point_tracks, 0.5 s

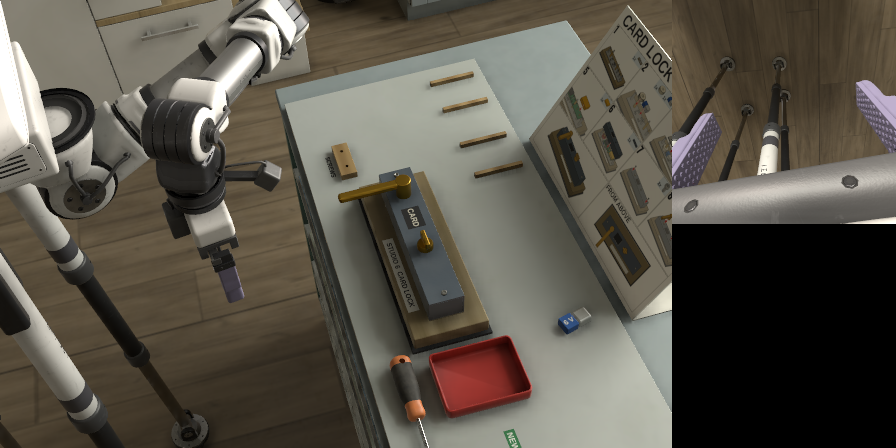R -147 42 1080, 10 63 77, 36 70 -62, 110. Base. Camera 2013, -10 -63 -77
0: (198.4, 194.0, 0.988)
1: (205.6, 220.7, 1.120)
2: (234.3, 294.6, 1.040)
base: (0.000, 0.000, 0.000)

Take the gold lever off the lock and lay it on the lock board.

0: (199.0, 193.8, 0.987)
1: (206.0, 220.6, 1.120)
2: (234.7, 294.5, 1.039)
base: (0.111, -0.002, -0.124)
